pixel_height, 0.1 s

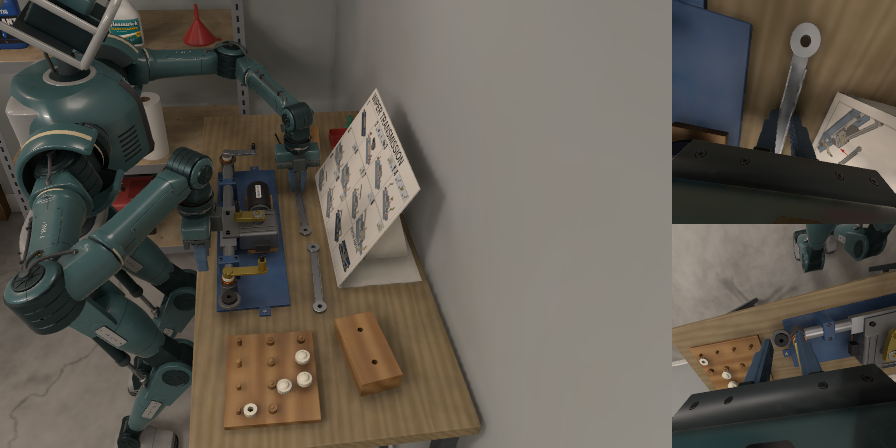R -225 775 801, 0 100 0, -13 0 99, 32. L -66 913 1229, 0 100 0, 99 0 17, 17. Base. Camera 928, 3 65 76, 100 -4 0

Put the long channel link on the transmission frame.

L296179036499501499483 B500500500
